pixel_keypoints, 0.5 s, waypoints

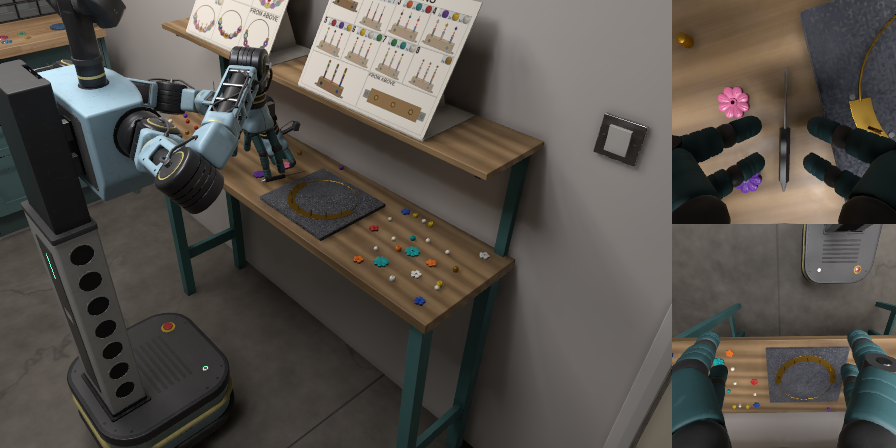R -179 -147 1292, -1 81 58, -67 -44 60, 112, tips 19 -66 131, 19 66 131, -19 66 131, -19 -66 131. L -155 -172 1727, 25 66 71, 44 57 -69, 34, tips 19 25 111, 19 -25 111, -19 -24 111, -19 25 111. Base. Camera 1706, 1 -81 -58

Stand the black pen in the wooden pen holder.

R417328500r500500500 L443378521452435516447424513t500496497i500505497m500505497r500496497 B500500500
